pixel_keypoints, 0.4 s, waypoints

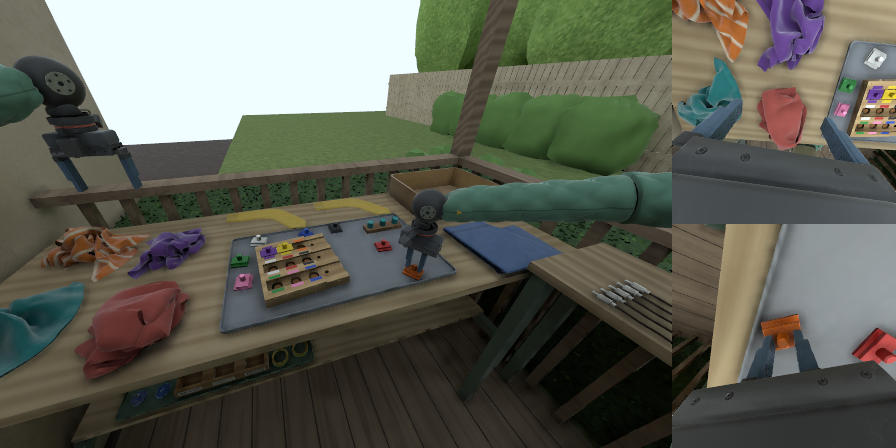R 244 129 698, 0 85 53, -79 -33 52, 27. L -553 -96 545, 0 85 53, 99 -8 13, 110. Camera 1315, 0 -85 -53

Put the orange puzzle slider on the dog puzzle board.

R585514501580563511574558491 L244361499303437500244442500
